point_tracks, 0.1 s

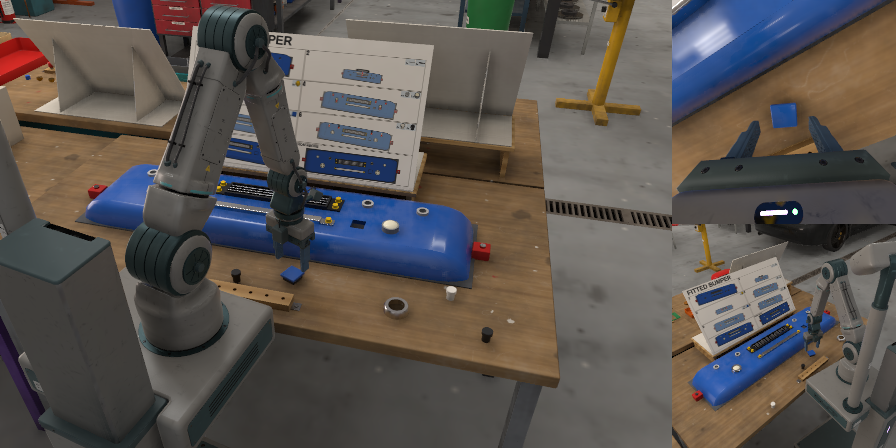R -106 85 1331, 0 82 57, 80 35 -49, 70. Base. Camera 890, 0 -82 -57
0: (288.5, 217.3, 1.262)
1: (276.9, 251.5, 1.353)
2: (305.2, 265.8, 1.309)
base: (0.000, 0.000, 0.000)

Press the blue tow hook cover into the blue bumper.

0: (288.5, 217.1, 1.262)
1: (276.9, 251.4, 1.353)
2: (305.2, 265.6, 1.308)
